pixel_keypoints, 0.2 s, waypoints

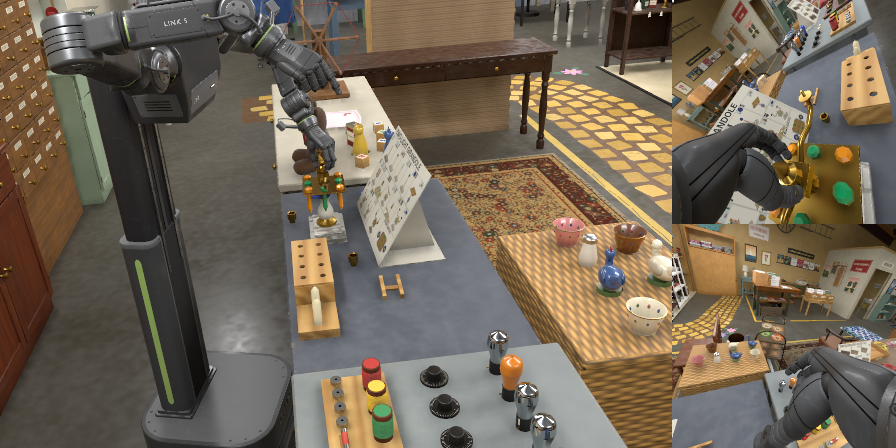R -33 -261 1243, 34 57 74, 81 22 -54, 53, tips 12 -5 104, 12 84 105, 5 37 62, -8 34 55, -18 33 50. L -42 -174 1946, 7 89 46, -77 -25 59, 32, tips 12 -17 105, 20 -61 105, 5 -62 105, -8 -33 55, -18 -33 50. Base. Camera 961, -7 -89 -46

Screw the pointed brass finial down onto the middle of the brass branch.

R458222500466293501498298499t500500500i499499500m500500499l500500499 L482355500478410501492416499t501500500i500499500m500500499r500499499l500500500 B500500500
